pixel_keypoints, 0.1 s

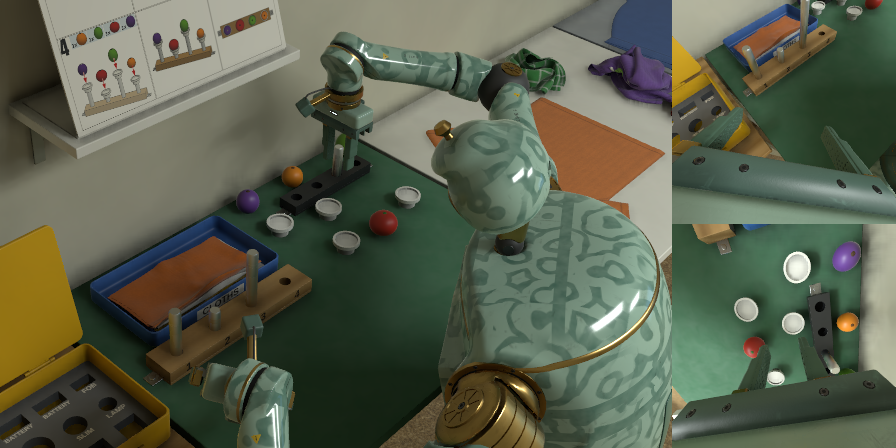R 5 -125 1854, -7 80 60, -74 -44 50, 40. L -141 229 1402, -23 10 97, 94 27 19, 110. Base. Camera 1172, 7 -79 -60

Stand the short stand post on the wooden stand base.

R509305523516395523493377522 L412747500445755500354722500 B500500500
